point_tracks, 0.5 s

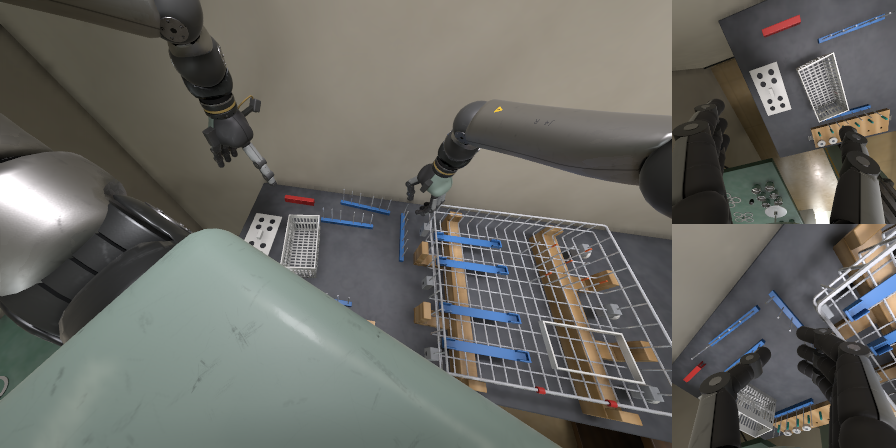R 254 -69 698, -11 47 87, 67 68 -28, 30, tips 0 -25 145, 23 23 147, 0 23 147, -23 23 147. L -217 -139 553, 0 53 85, 84 45 -28, 126, tips 0 76 145, 23 -74 147, 0 -74 147, -23 -74 147. Base. Camera 733, 0 -53 -85
0: (436.2, 175.4, 0.593)
1: (410.4, 195.6, 0.705)
2: (422.8, 206.1, 0.691)
3: (0.000, -0.025, 0.145)
4: (0.023, 0.023, 0.147)
5: (0.000, 0.023, 0.147)
6: (-0.023, 0.023, 0.147)
10: (227.1, 122.6, 0.451)
11: (269.5, 178.6, 0.532)
12: (226.0, 155.9, 0.574)
13: (0.000, 0.076, 0.145)
14: (0.023, -0.074, 0.147)
15: (0.000, -0.074, 0.147)
16: (-0.023, -0.074, 0.147)
base: (0.000, 0.000, 0.000)

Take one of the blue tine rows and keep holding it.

0: (424.3, 184.6, 0.633)
1: (404.2, 207.7, 0.738)
2: (419.6, 210.0, 0.733)
4: (0.023, 0.024, 0.147)
6: (-0.023, 0.024, 0.147)
10: (227.1, 122.5, 0.451)
11: (269.4, 178.6, 0.532)
12: (226.0, 155.9, 0.574)
